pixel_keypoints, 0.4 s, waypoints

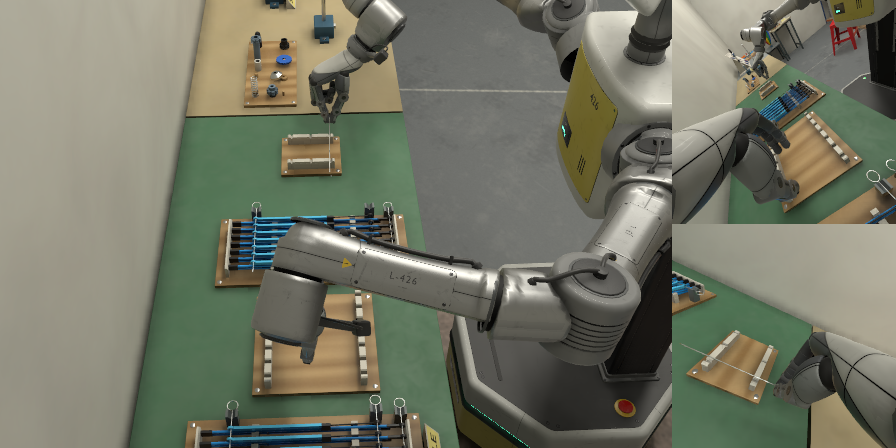R -15 -230 1585, -1 84 55, -100 -3 2, 0, tips 18 45 134, 18 54 135, 7 47 74, -11 45 66. L -37 163 1072, 0 70 72, 0 72 -70, 49, tips 13 -18 134, 25 -84 136, 7 -84 136, -11 -44 71. Base. Camera 1002, 0 -70 -71

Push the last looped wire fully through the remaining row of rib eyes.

R523275440t500503499i500497499m500500500r500500500 L471587500473698498474636501t500501500i500500500m500500500r500500500 B500500500
